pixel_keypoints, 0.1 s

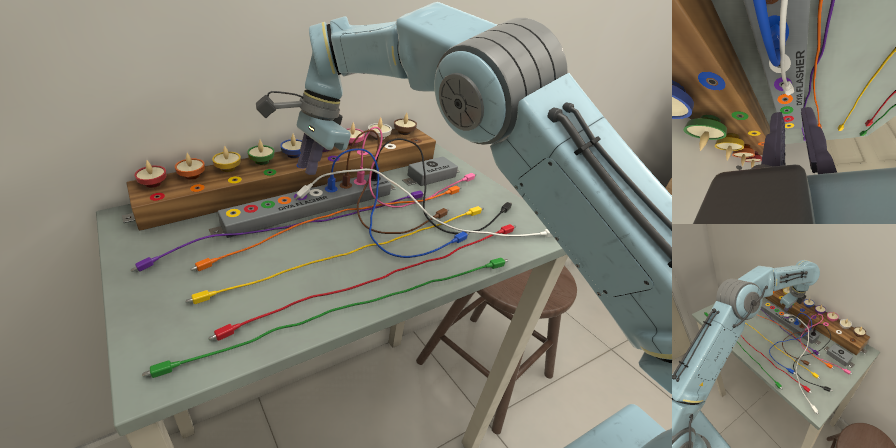R -55 -111 747, -27 86 43, 54 51 -67, 18. Base. Camera 1244, 2 -80 -60

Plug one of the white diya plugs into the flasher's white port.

R484314506 B500500500
